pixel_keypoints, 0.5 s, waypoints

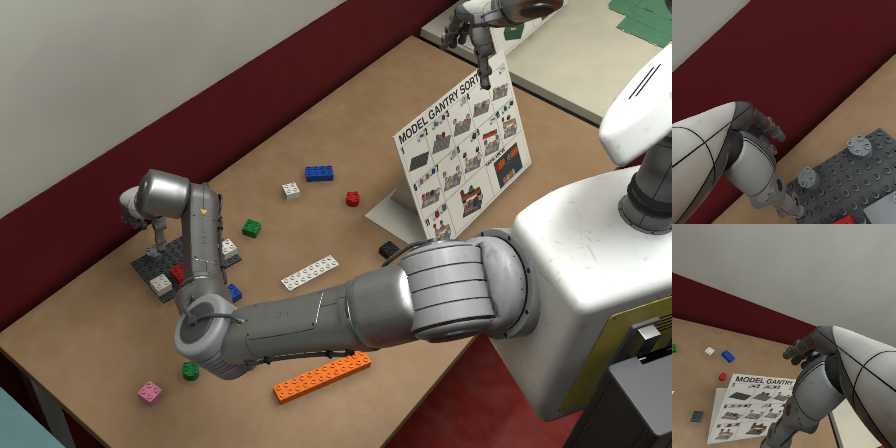R 223 -279 1369, -6 67 74, -37 -70 61, 104, tips 9 -10 133, 25 112 135, 7 113 135, -11 113 131. L -376 12 1604, -6 67 74, 65 59 -48, 59, tips 11 -2 136, 21 -102 137, 5 -54 110, -11 -43 71. Base. Camera 1306, 7 -67 -74

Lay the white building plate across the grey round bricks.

R641166500644289500611228500 L308446500327527498303488502t499510498i495491498m501508472r500500499 B500500500
